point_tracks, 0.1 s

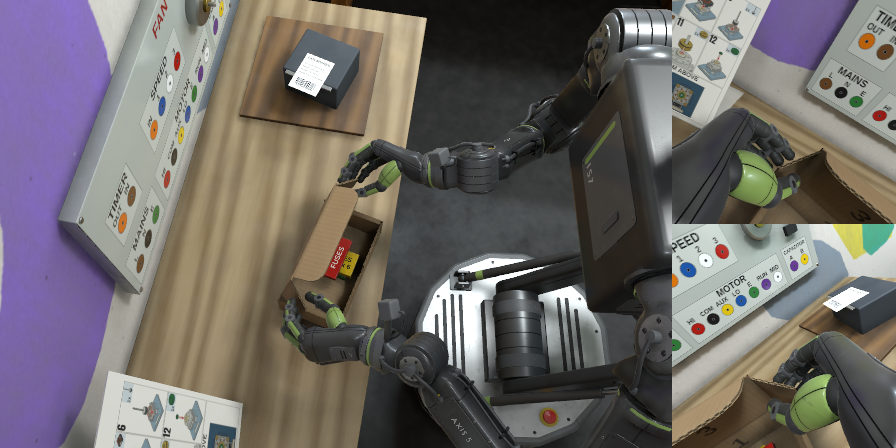R 24 -69 1160, -78 54 31, -44 -83 35, 16, tips 15 30 124, 21 60 126, 4 61 126, -13 63 121, -28 62 109. L -54 128 1076, -42 -52 74, 88 -44 19, 15, tips 15 -32 124, 21 -61 125, 4 -63 125, -12 -61 121, -28 -63 109. Base. Camera 1973, 1 -39 -92
0: (405.0, 143.8, 1.124)
1: (353.6, 192.0, 1.154)
2: (344.5, 175.5, 1.166)
3: (0.015, 0.030, 0.124)
4: (0.021, 0.060, 0.126)
5: (0.004, 0.061, 0.126)
6: (-0.013, 0.063, 0.121)
7: (-0.028, 0.062, 0.109)
10: (332.7, 351.9, 0.987)
11: (311.1, 297.3, 1.079)
12: (291.6, 307.4, 1.073)
13: (0.015, -0.032, 0.124)
14: (0.021, -0.061, 0.125)
15: (0.004, -0.063, 0.125)
16: (-0.012, -0.061, 0.121)
17: (-0.028, -0.063, 0.109)
base: (0.000, 0.000, 0.000)

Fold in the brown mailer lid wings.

0: (405.4, 144.6, 1.122)
1: (352.8, 190.6, 1.155)
2: (346.1, 178.3, 1.164)
3: (0.015, 0.033, 0.124)
4: (0.021, 0.054, 0.126)
5: (0.004, 0.055, 0.126)
6: (-0.013, 0.059, 0.121)
7: (-0.028, 0.056, 0.109)
10: (333.2, 351.3, 0.987)
11: (309.6, 298.2, 1.079)
12: (294.4, 306.1, 1.074)
13: (0.015, -0.036, 0.124)
14: (0.021, -0.056, 0.125)
15: (0.004, -0.059, 0.125)
16: (-0.012, -0.056, 0.121)
17: (-0.028, -0.058, 0.109)
